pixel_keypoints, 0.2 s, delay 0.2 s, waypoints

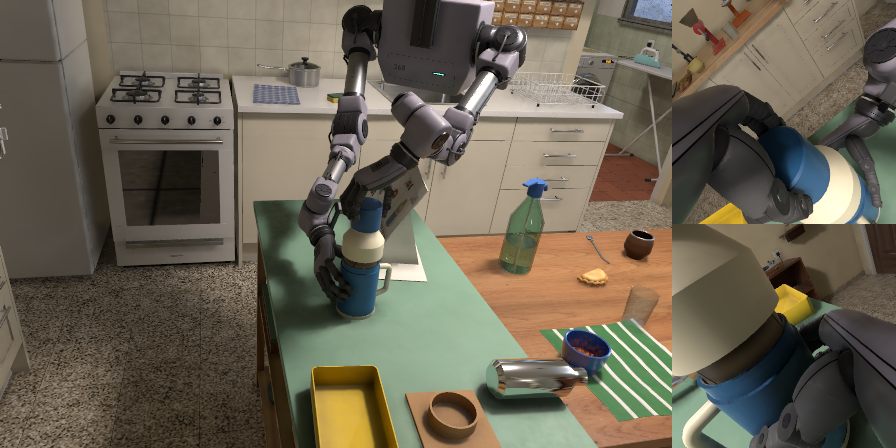R 49 132 1232, 76 63 -15, -47 38 -80, 88, tips 15 -3 124, 26 102 125, 5 99 126, -15 98 122, -38 93 107. L 68 -27 1146, -8 88 46, 99 2 13, 58, tips 16 -10 124, 24 -83 126, 5 -84 125, -13 -77 122, -34 -78 110. Base. Camera 1582, 8 -88 -46

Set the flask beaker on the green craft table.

R481535500529566502509600497t500499500i500501500m500503500r500502500l500502499 L543352465550434466521433468t501477497i499515499m500508499r500500500l500500500 B500500500
